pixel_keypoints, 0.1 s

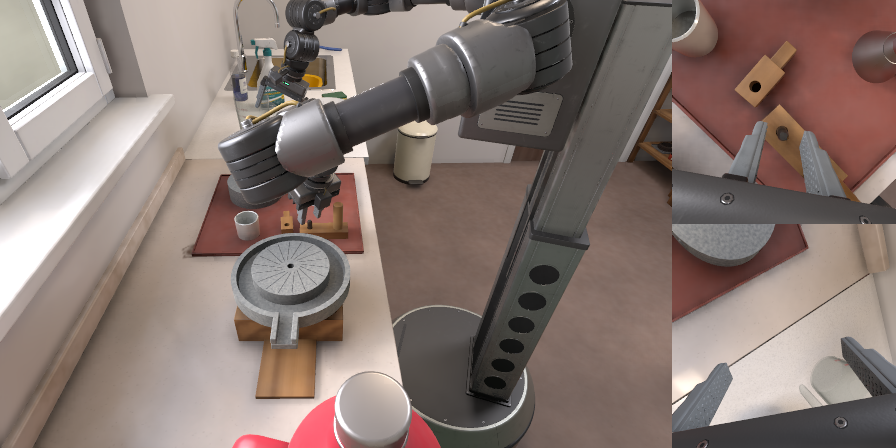R -176 -331 1202, -40 68 61, -89 -44 -10, 110. L -64 -20 983, -17 60 78, 81 -36 46, 34. Base. Camera 659, 0 -79 -62

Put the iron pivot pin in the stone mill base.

L479443511482486509463498510 B500500500
